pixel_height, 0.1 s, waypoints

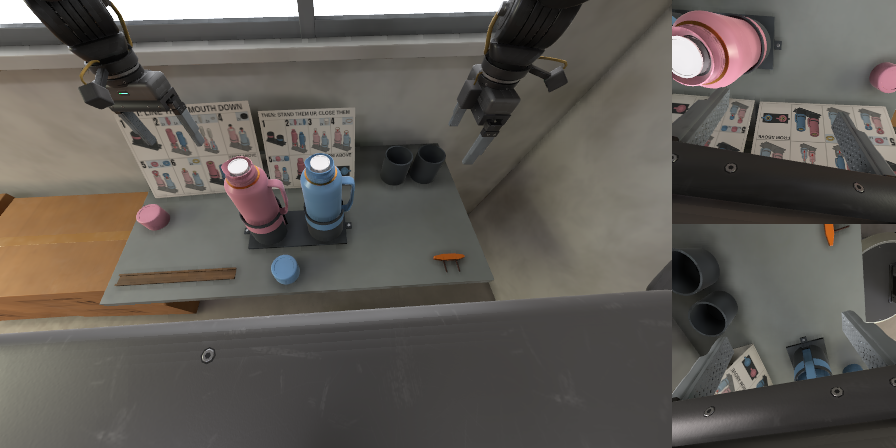R 274 331 402, 0 100 0, -1 0 -100, 110. L -347 325 394, 6 100 -5, -99 6 10, 104. Base. Camera 693, 0 87 49, 100 0 0

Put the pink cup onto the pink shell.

R461138361500500502500 L136149338497412506500 B500500500
